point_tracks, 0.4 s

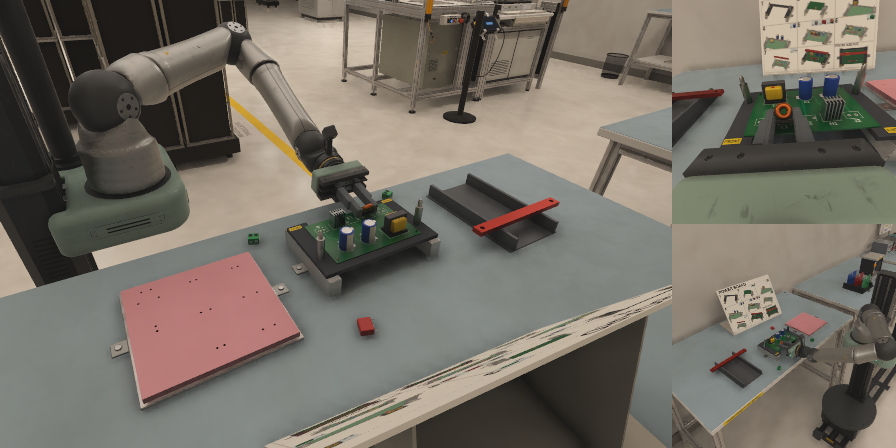R 56 -31 764, 50 63 -59, -86 27 -43, 25. Base. Camera 460, 2 -83 -56
0: (333.2, 172.4, 0.836)
1: (373.2, 204.0, 0.774)
2: (353.9, 209.9, 0.755)
base: (0.000, 0.000, 0.000)

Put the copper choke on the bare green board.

0: (332.7, 172.8, 0.837)
1: (375.3, 203.5, 0.778)
2: (350.5, 211.1, 0.753)
